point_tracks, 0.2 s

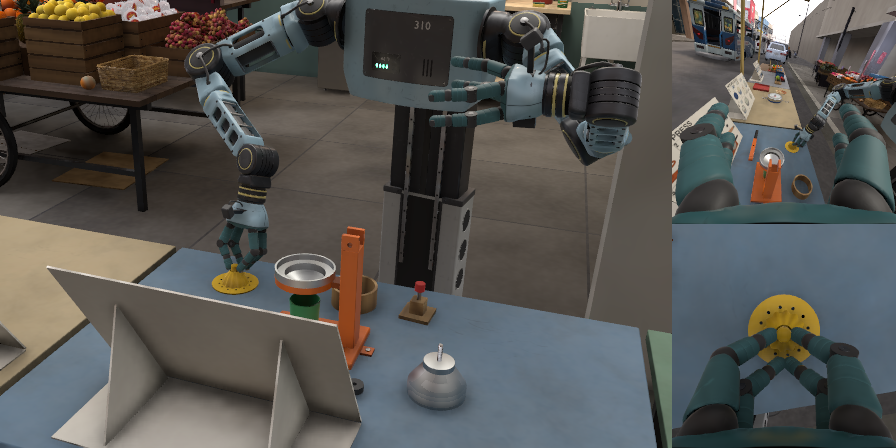R -202 84 1493, -18 98 10, -88 -21 42, 11, tips 18 -14 131, 19 14 131, -19 7 130, -19 -6 130. L 164 -193 1018, -93 -11 36, 36 -53 77, 112, tips 19 66 131, 19 -66 131, -19 -66 131, -19 66 131. Base. Camera 719, 3 -92 -40
0: (248.8, 207.1, 1.481)
1: (245.3, 264.4, 1.487)
2: (233.2, 261.0, 1.500)
3: (0.018, -0.014, 0.131)
4: (0.019, 0.014, 0.131)
5: (-0.019, 0.007, 0.130)
6: (-0.019, -0.006, 0.130)
10: (534.2, 93.3, 0.976)
11: (458.9, 72.5, 1.069)
12: (437.4, 108.0, 0.968)
13: (0.019, 0.066, 0.131)
14: (0.019, -0.066, 0.131)
15: (-0.019, -0.066, 0.131)
16: (-0.019, 0.066, 0.131)
base: (0.000, 0.000, 0.000)

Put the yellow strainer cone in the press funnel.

0: (248.4, 201.3, 1.474)
1: (242.9, 258.3, 1.483)
2: (235.0, 256.1, 1.491)
3: (0.018, -0.006, 0.128)
4: (0.019, 0.001, 0.126)
5: (-0.019, -0.003, 0.126)
6: (-0.019, 0.003, 0.126)
10: (534.2, 93.4, 0.976)
11: (458.8, 72.6, 1.069)
12: (437.4, 108.1, 0.968)
